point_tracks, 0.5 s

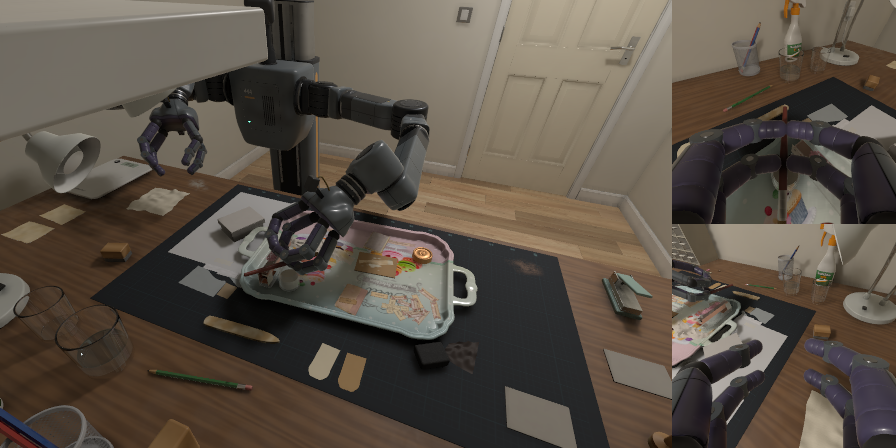R -404 -147 797, 12 94 -31, -99 8 -15, 53, tips 22 -36 176, 22 36 176, -22 36 176, -22 -36 176. L -110 67 610, -72 69 -9, -56 -50 66, 0, tips 22 10 155, 22 -6 155, -22 -12 156, -22 12 156. Camera 506, 3 -81 -59
0: (173.9, 122.8, 0.835)
1: (187.5, 163.0, 0.802)
2: (156.5, 164.4, 0.792)
3: (0.022, -0.036, 0.176)
4: (0.022, 0.036, 0.176)
5: (-0.022, 0.036, 0.176)
6: (-0.022, -0.036, 0.176)
10: (322.5, 214.7, 0.621)
11: (274.6, 255.2, 0.617)
12: (279.3, 261.2, 0.604)
13: (0.022, 0.010, 0.155)
14: (0.022, -0.006, 0.155)
15: (-0.022, -0.012, 0.156)
16: (-0.022, 0.012, 0.156)

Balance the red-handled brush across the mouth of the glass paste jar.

0: (174.0, 122.6, 0.835)
1: (187.6, 162.8, 0.802)
2: (156.5, 164.2, 0.792)
3: (0.022, -0.036, 0.175)
10: (321.9, 216.8, 0.626)
11: (274.8, 257.4, 0.622)
12: (279.6, 263.5, 0.609)
13: (0.022, 0.008, 0.155)
14: (0.022, -0.003, 0.155)
15: (-0.022, -0.010, 0.155)
16: (-0.022, 0.010, 0.155)
